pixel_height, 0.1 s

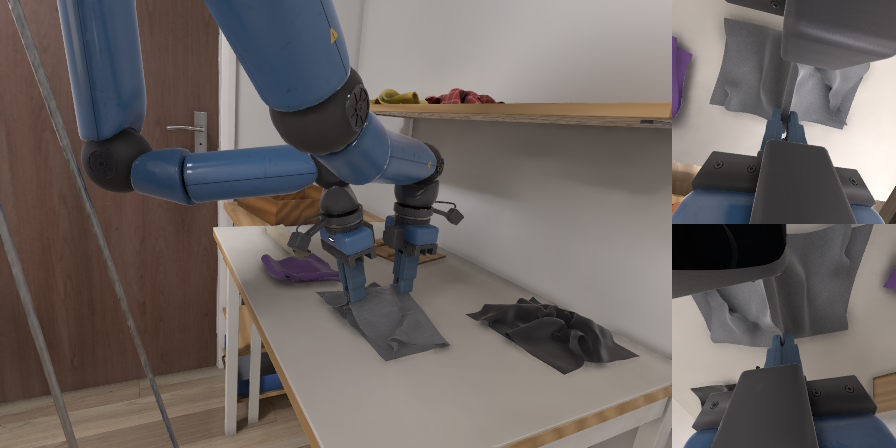R 148 280 672, 0 100 1, -48 -1 88, 5. L 55 277 620, 24 96 14, 49 0 -87, 11. Base. Camera 336, 2 25 97, 100 -8 0

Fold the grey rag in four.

R403277068500500500499 L354283072500500500495 B500500500
